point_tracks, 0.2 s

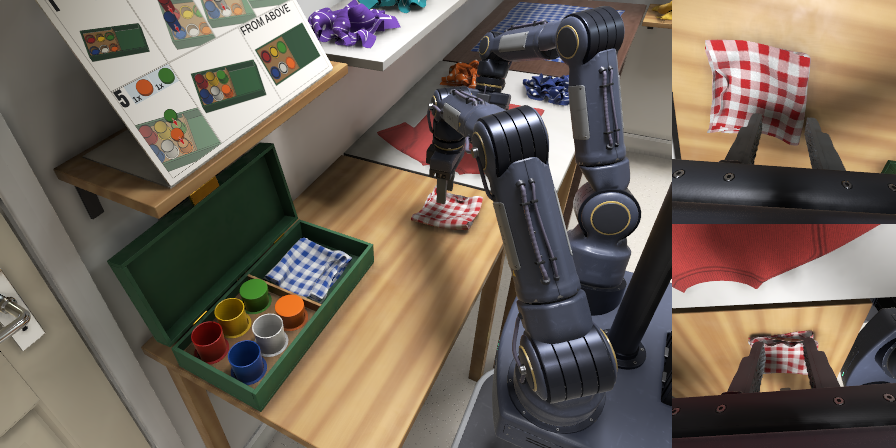R 361 -217 1291, -14 95 29, 87 26 -41, 38. L 254 -75 1177, 7 76 64, -45 60 -66, 43. Base. Camera 802, -8 -77 -64
0: (486.8, 90.3, 1.256)
1: (464.8, 136.2, 1.303)
2: (487.4, 140.5, 1.279)
10: (447.5, 146.5, 1.100)
11: (439.7, 198.5, 1.156)
12: (448.1, 183.3, 1.198)
base: (0.000, 0.000, 0.000)

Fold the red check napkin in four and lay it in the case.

10: (445.5, 149.3, 1.090)
11: (437.6, 201.6, 1.146)
12: (446.3, 186.3, 1.187)
